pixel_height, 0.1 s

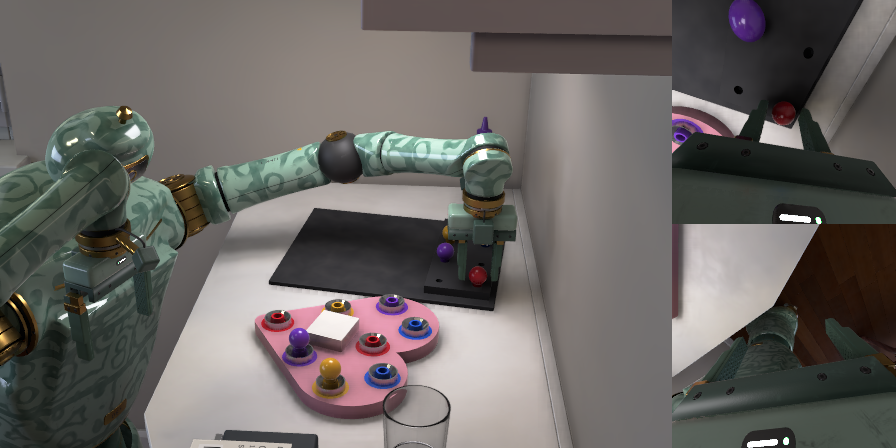R -298 649 1008, 0 100 0, -46 0 -89, 110. L 240 760 1348, 0 100 1, 100 0 -8, 44. Base. Camera 808, 0 44 90, 100 1 0

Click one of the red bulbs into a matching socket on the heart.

R115326160 L477272047 B500500500
